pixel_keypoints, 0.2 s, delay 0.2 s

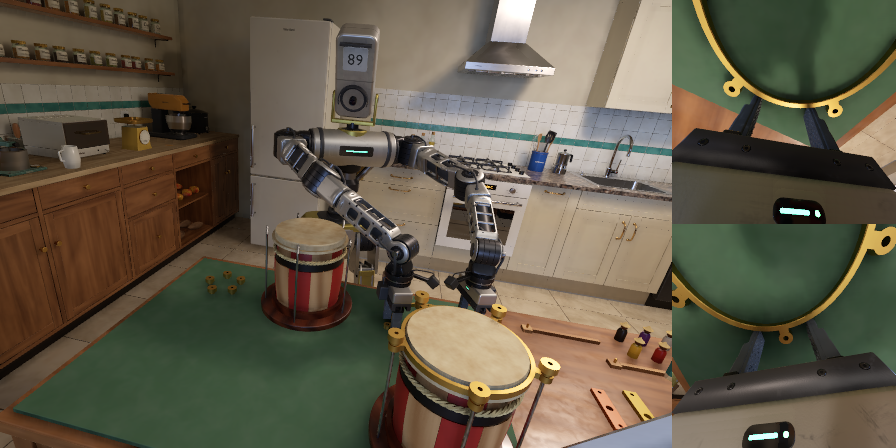R 139 252 904, -9 93 36, 11 37 -92, 60. L 346 261 932, -8 93 36, -11 -37 92, 60. Base. Camera 572, 8 -93 -36

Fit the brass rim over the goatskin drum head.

R563580497 L638582495622629492633655499 B500500500
